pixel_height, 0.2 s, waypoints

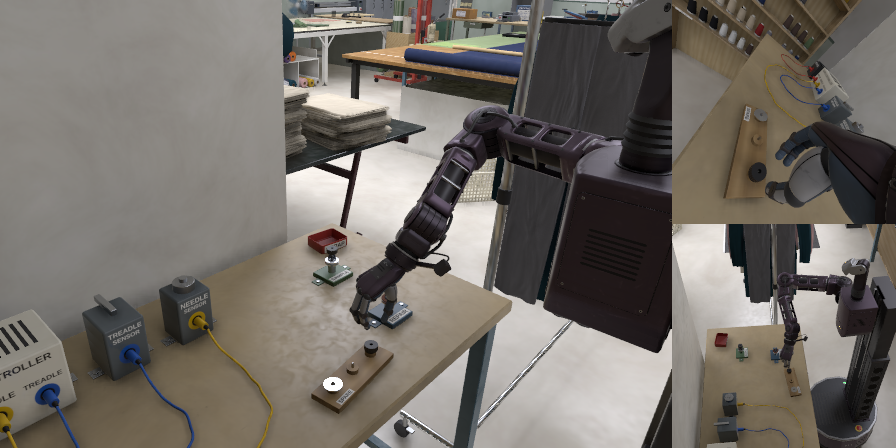R 85 582 794, -1 100 1, -91 0 -40, 27, tips 13 19 105, 20 59 105, 5 60 105, -9 35 50, -19 33 45. Base. Camera 667, 1 44 90, 100 -2 0

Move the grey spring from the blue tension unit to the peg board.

R378302101509510502501t500500500i500500500m500500500r500499504l501500503 B500500500
